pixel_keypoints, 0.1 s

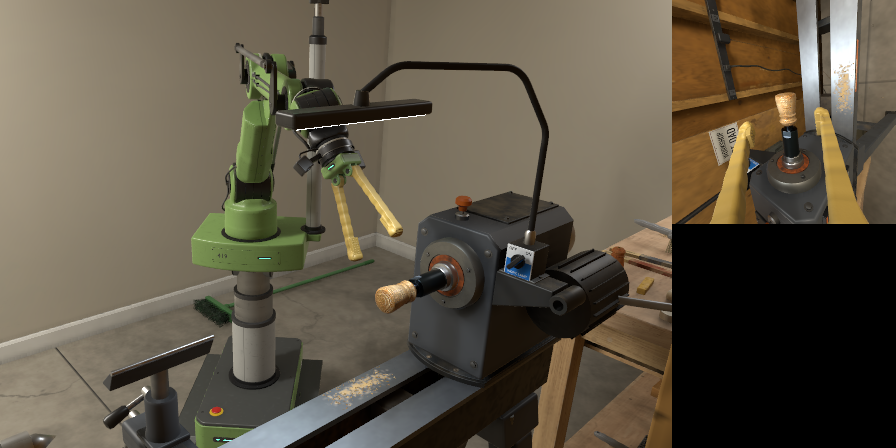R 64 31 996, 38 90 -23, -60 43 67, 88. Camera 633, 4 -94 -33

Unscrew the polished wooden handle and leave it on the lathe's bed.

R511472487560547484522583491
